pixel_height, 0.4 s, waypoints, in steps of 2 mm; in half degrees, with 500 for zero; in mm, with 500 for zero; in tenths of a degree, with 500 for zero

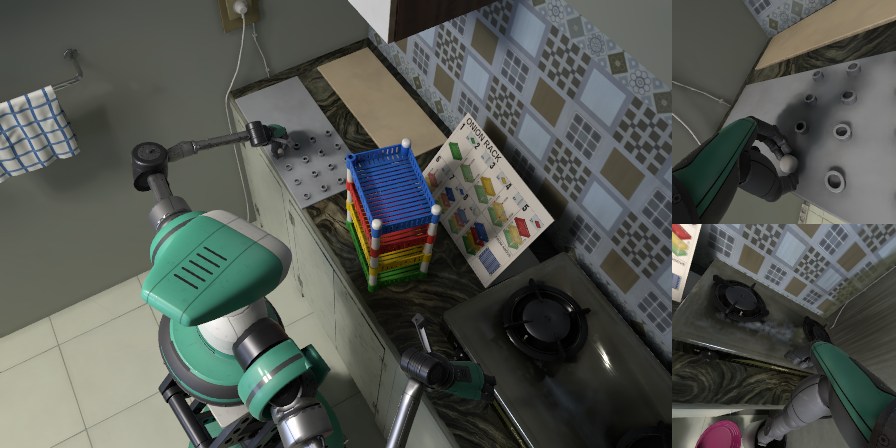R 247 1296 421, 0 100 1, 99 0 10, 96, tips 15 -12 123, 21 106 124, 4 106 125, -13 107 122, -28 104 102. L -208 1557 1299, 0 100 1, -30 1 -95, 27, tips 15 -25 124, 23 -68 125, 6 -64 125, -10 -40 66, -21 -39 60. Base. Camera 2438, -1 84 54, 100 1 0

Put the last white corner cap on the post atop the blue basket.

R458384571 L279150441500500500477t502479494i499510498m499510496r500500497l501500497 B500500500
